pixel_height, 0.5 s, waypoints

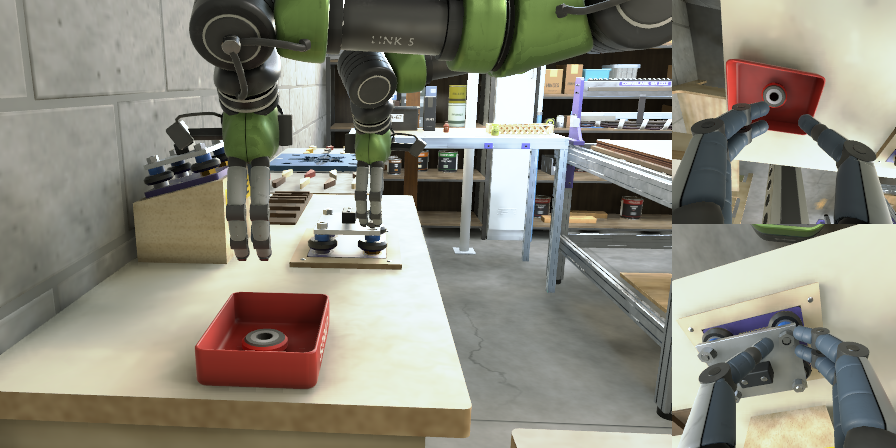R 60 215 937, 0 100 -1, -22 -1 -98, 22, tips 0 -20 146, 12 19 147, -12 19 147. L -87 165 604, 0 100 0, -1 0 100, 32, tips 0 25 145, 12 -25 146, -12 -25 147. Base. Camera 291, 0 24 97, 100 0 0

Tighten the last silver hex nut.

R370213076501389501499t500500500i500500500m500500500 L255238125500500500500t500500500i500500500m500500500 B500500500
